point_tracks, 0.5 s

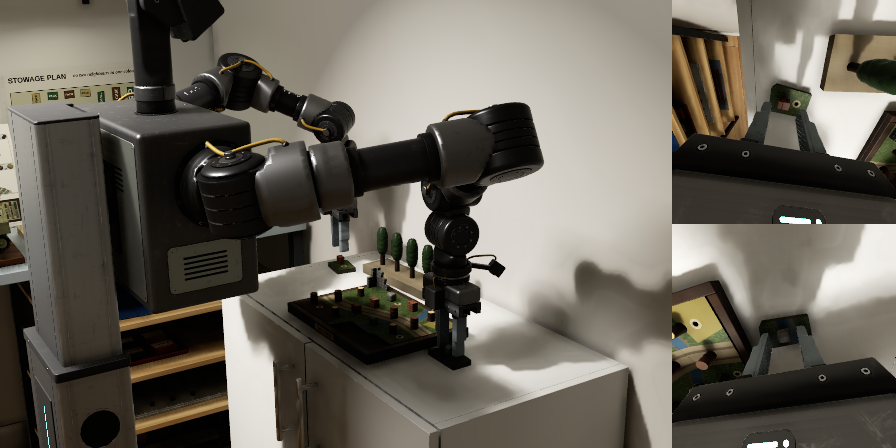R 202 212 1593, 3 96 28, 47 23 -85, 36. L 10 46 2082, 3 96 28, 36 25 -90, 36. Base. Camera 1481, -3 -96 -28
0: (450.2, 279.1, 1.559)
1: (440.5, 337.9, 1.616)
2: (458.9, 348.9, 1.569)
10: (338.0, 192.2, 2.049)
11: (343.8, 246.0, 2.057)
12: (335.0, 239.5, 2.107)
base: (0.000, 0.000, 0.000)

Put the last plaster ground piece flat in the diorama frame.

0: (450.0, 282.3, 1.561)
1: (446.3, 344.4, 1.603)
2: (452.8, 348.3, 1.586)
10: (337.9, 192.2, 2.049)
11: (343.7, 246.0, 2.058)
12: (334.9, 239.5, 2.108)
